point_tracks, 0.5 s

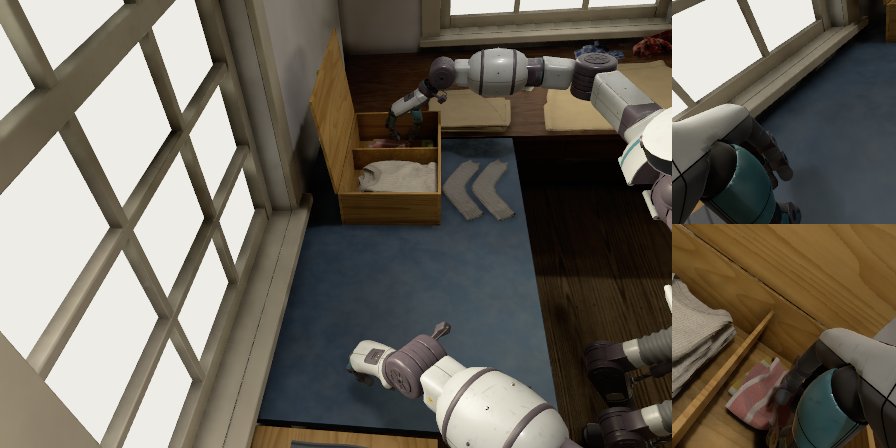R 236 -307 1886, 7 73 68, -99 -2 12, 27, tips 22 35 153, 30 81 155, 6 82 154. L 97 326 1151, 20 62 76, 84 30 -46, 27, tips 21 -35 153, 30 -82 154, 6 -82 154. Base. Camera 1156, -11 -73 -67
0: (404.1, 103.7, 1.805)
1: (410.2, 134.3, 1.883)
2: (396.6, 134.3, 1.889)
3: (0.022, 0.035, 0.153)
4: (0.030, 0.081, 0.155)
5: (0.006, 0.082, 0.154)
10: (372.6, 352.8, 1.060)
11: (390.9, 382.2, 1.140)
12: (371.5, 372.8, 1.162)
13: (0.021, -0.035, 0.153)
14: (0.030, -0.082, 0.154)
15: (0.006, -0.082, 0.154)
base: (0.000, 0.000, 0.000)

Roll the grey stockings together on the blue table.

0: (402.5, 94.2, 1.790)
1: (408.8, 125.4, 1.868)
2: (395.1, 125.4, 1.874)
3: (0.021, 0.034, 0.154)
4: (0.030, 0.082, 0.155)
5: (0.006, 0.082, 0.155)
10: (372.6, 352.7, 1.060)
11: (390.9, 382.2, 1.140)
12: (371.6, 372.7, 1.162)
13: (0.021, -0.035, 0.154)
14: (0.030, -0.082, 0.155)
